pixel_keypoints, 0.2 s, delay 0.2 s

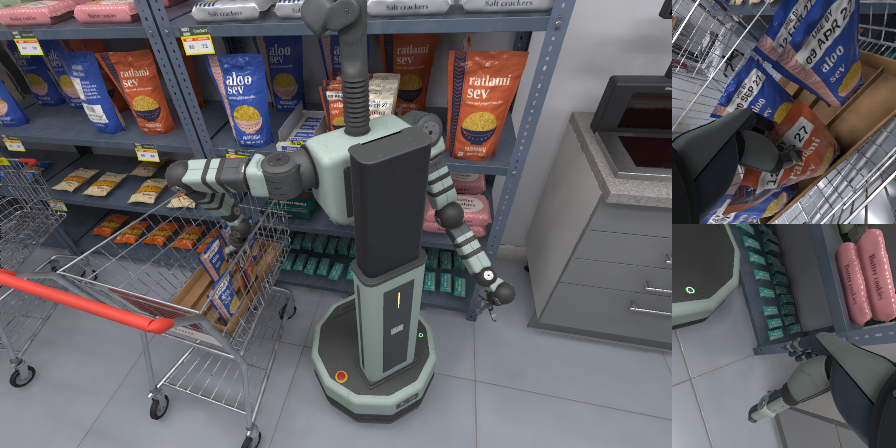R 545 305 1307, 28 79 55, -13 -54 83, 81, tips 13 -10 103, 18 89 104, 3 90 105, -11 90 102. L -359 137 1395, 28 75 59, 90 0 -44, 5, tips 13 -28 105, 18 -46 105, 3 -46 105, -11 -42 103. Base. Camera 1631, -8 -74 -67

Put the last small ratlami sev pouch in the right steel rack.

R647590500656640500643610500 L388502475404539478401538475t500495499i500502499m500501500r500501500 B500500500
